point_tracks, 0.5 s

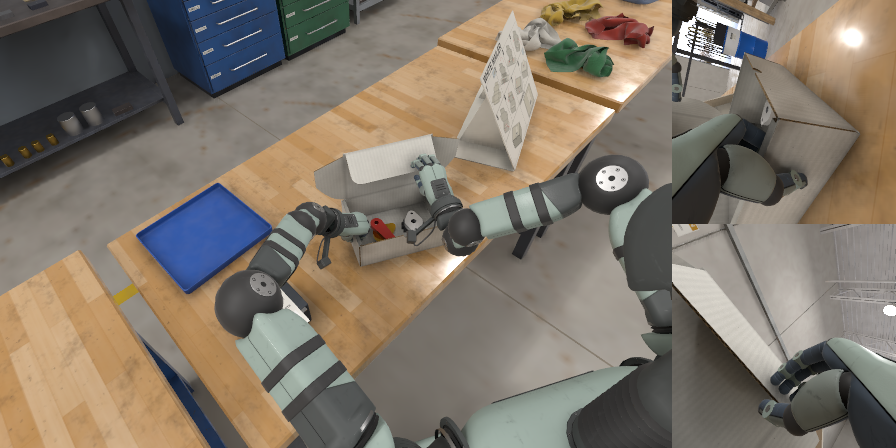R 184 -119 907, -18 -36 91, -19 -90 -39, 17, tips 13 25 104, 17 54 105, 3 55 105, -11 54 102. L 48 35 973, 4 35 94, -95 29 -7, 3, tips 12 -29 104, 18 -44 106, 3 -46 105, -11 -47 101. Base. Camera 814, -7 -64 -76
0: (437.7, 185.5, 0.797)
1: (416.6, 178.6, 0.914)
2: (414.9, 163.1, 0.899)
3: (0.013, 0.025, 0.104)
4: (0.017, 0.054, 0.105)
5: (0.003, 0.055, 0.105)
6: (-0.011, 0.054, 0.102)
10: (355.3, 219.6, 0.861)
11: (350.2, 238.6, 0.972)
12: (359.3, 235.7, 0.974)
13: (0.012, -0.029, 0.104)
14: (0.018, -0.044, 0.106)
15: (0.003, -0.046, 0.105)
16: (-0.011, -0.047, 0.101)
base: (0.000, 0.000, 0.000)

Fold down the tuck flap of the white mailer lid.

0: (446.5, 189.6, 0.753)
1: (424.5, 192.1, 0.876)
2: (420.8, 165.9, 0.858)
3: (0.013, 0.014, 0.105)
4: (0.017, 0.063, 0.105)
5: (0.004, 0.068, 0.104)
6: (-0.010, 0.064, 0.102)
10: (355.5, 220.2, 0.863)
11: (351.1, 239.0, 0.974)
12: (358.8, 236.5, 0.976)
13: (0.019, -0.063, 0.086)
14: (0.016, -0.022, 0.095)
15: (0.004, -0.038, 0.100)
16: (-0.010, -0.044, 0.100)
